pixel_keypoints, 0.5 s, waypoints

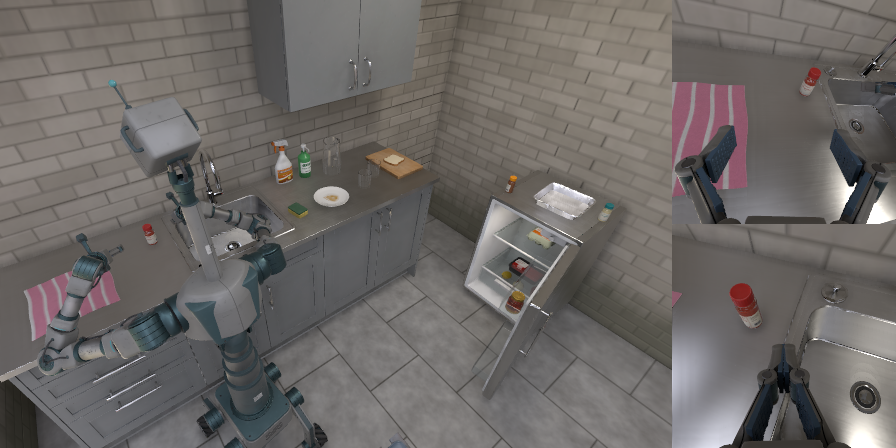R -735 -16 1651, -63 25 74, 55 -53 65, 0. L -861 112 1364, -31 -14 94, 87 -43 23, 96. Base. Camera 1331, 0 -78 -62

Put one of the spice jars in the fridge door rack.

R330490506314509490330494516 L262554500
